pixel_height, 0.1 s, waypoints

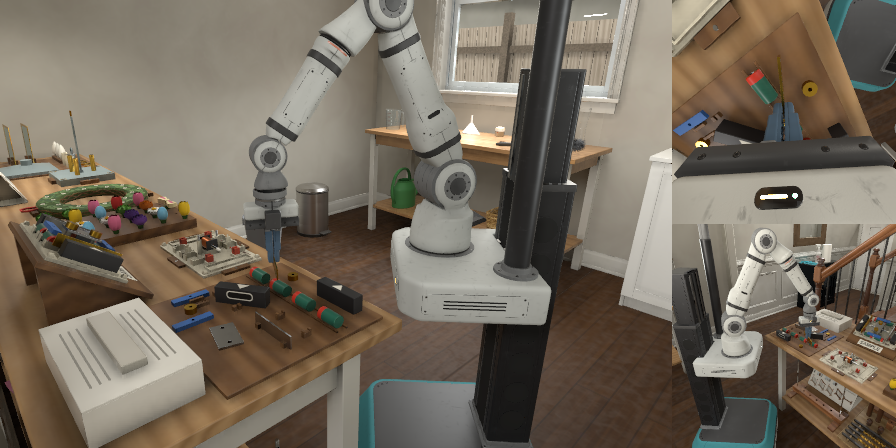R -135 394 909, 1 100 0, 97 -1 24, 2. Base. Camera 459, 0 33 94, 100 0 0

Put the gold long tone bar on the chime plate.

R252247065501545501498 B501500500
